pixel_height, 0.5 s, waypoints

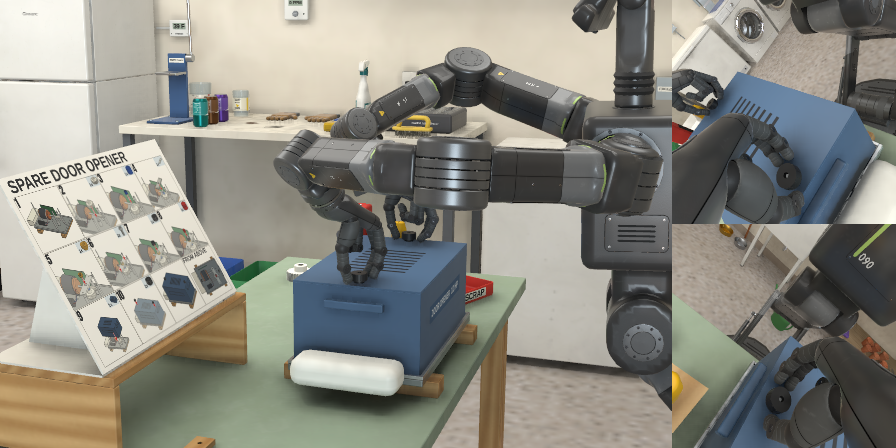R 137 431 1827, 0 100 0, 97 0 -26, 34, tips 15 22 124, 23 71 125, 6 72 125, -10 40 66, -21 39 59. L 37 430 1545, 0 100 1, -73 0 -68, 35, tips 15 -22 124, 23 -72 126, 6 -72 125, -10 -40 65, -21 -39 60. Base. Camera 630, 0 22 98, 100 0 0

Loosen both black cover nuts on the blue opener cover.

R408232200500593501485t500509500i500491500m500490499r500500500l500500500 L358271201500597500485t500491500i500510500m500510500r500500500l500500500 B500500500
